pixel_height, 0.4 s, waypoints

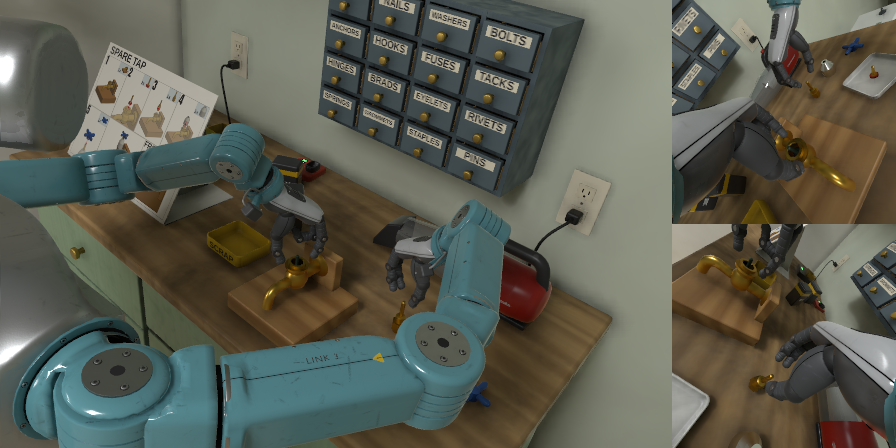R 189 619 752, 0 100 0, -47 0 88, 33, tips 15 23 124, 24 71 126, 7 71 125. L -3 581 782, 0 100 -1, -92 0 -39, 28, tips 15 -18 125, 15 -78 126, 7 -43 74. Base. Camera 713, 6 55 84, 99 -11 0

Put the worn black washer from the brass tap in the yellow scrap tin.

R405291093t500500500i500500500m500501500 L297254131500500500488t500493500i500512500m500500500 B500500500
